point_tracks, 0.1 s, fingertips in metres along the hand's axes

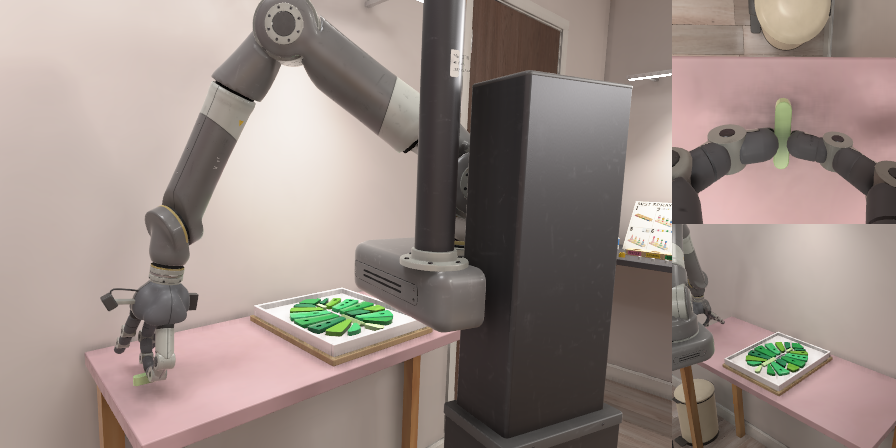R -344 276 816, -18 98 6, -60 -16 79, 6, tips 0 -17 158, 30 116 164, 0 12 160, -30 121 161. Base. Camera 1259, 1 -99 -12
0: (159.7, 308.8, 0.809)
1: (151.2, 374.6, 0.805)
2: (147.6, 368.8, 0.826)
3 thumb: (0.000, -0.017, 0.158)
4 index: (0.030, 0.116, 0.164)
5 middle: (0.000, 0.012, 0.160)
6 ring: (-0.030, 0.121, 0.161)
base: (0.000, 0.000, 0.000)

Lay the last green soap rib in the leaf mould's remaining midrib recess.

0: (165.2, 286.6, 0.814)
1: (156.8, 351.6, 0.811)
2: (153.0, 347.2, 0.828)
3 thumb: (0.000, -0.015, 0.157)
4 index: (0.030, 0.120, 0.161)
5 middle: (0.000, 0.011, 0.159)
6 ring: (-0.030, 0.120, 0.161)
